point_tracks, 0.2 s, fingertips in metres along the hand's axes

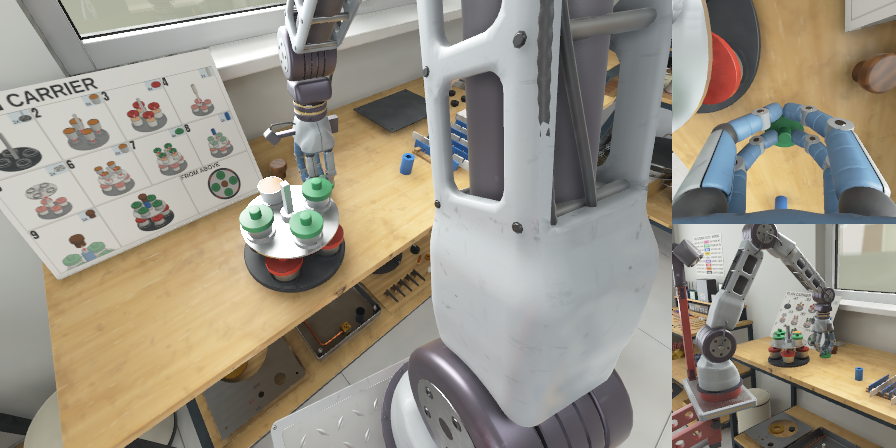R -46 -100 642, 0 67 74, -43 -67 61, 0, tips 19 -9 144, 18 6 143, -18 15 146, -18 -14 146. Base. Camera 462, 0 -67 -74
0: (310.9, 127.8, 0.553)
1: (316.0, 180.2, 0.636)
2: (312.5, 175.0, 0.648)
3 thumb: (0.019, -0.009, 0.144)
4 index: (0.018, 0.006, 0.143)
5 middle: (-0.018, 0.015, 0.146)
6 ring: (-0.018, -0.014, 0.146)
base: (0.000, 0.000, 0.000)

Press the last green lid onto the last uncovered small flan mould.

0: (299.1, 109.5, 0.501)
1: (305.9, 169.4, 0.583)
2: (303.1, 163.7, 0.596)
3 thumb: (0.019, -0.008, 0.143)
5 middle: (-0.018, 0.005, 0.143)
6 ring: (-0.018, -0.006, 0.143)
